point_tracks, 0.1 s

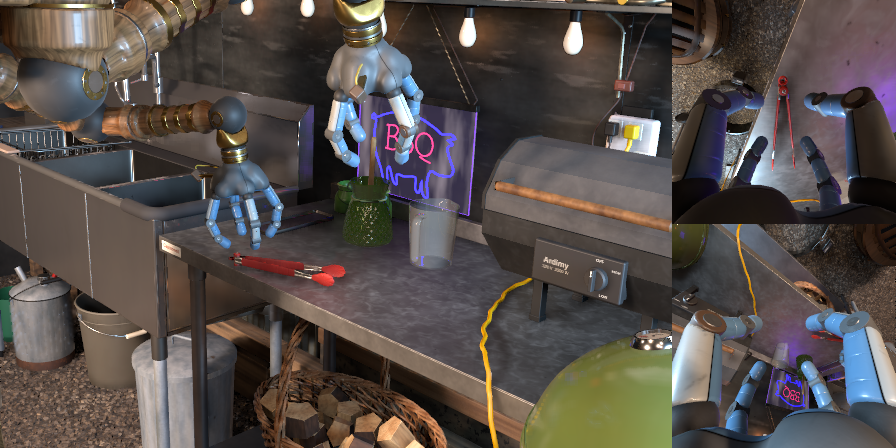R 72 -134 1306, 16 81 57, -58 -39 72, 90, tips 0 -54 179, 55 0 179, 0 55 179, -55 0 179. L -203 26 1822, 11 93 34, -38 -27 88, 84, tips 0 52 179, 51 0 179, 0 -51 179, -51 0 179. Camera 637, 3 -96 -29
0: (368.4, 75.1, 1.238)
1: (399.7, 152.3, 1.267)
2: (358.5, 131.4, 1.346)
3: (0.000, -0.054, 0.179)
4: (0.055, 0.000, 0.179)
5: (0.000, 0.055, 0.179)
6: (-0.055, 0.000, 0.179)
10: (238.7, 184.7, 1.781)
11: (240.5, 228.1, 1.867)
12: (253.3, 241.0, 1.776)
13: (0.000, 0.052, 0.179)
14: (0.051, 0.000, 0.179)
15: (0.000, -0.051, 0.179)
16: (-0.051, 0.000, 0.179)

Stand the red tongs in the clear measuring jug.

0: (370.2, 77.8, 1.188)
1: (402.4, 158.5, 1.216)
2: (359.3, 136.5, 1.295)
3: (0.000, -0.055, 0.179)
10: (238.7, 184.7, 1.781)
11: (240.5, 228.1, 1.867)
12: (253.2, 240.9, 1.776)
13: (0.000, 0.052, 0.178)
14: (0.052, 0.000, 0.179)
15: (0.000, -0.052, 0.179)
16: (-0.052, 0.000, 0.179)
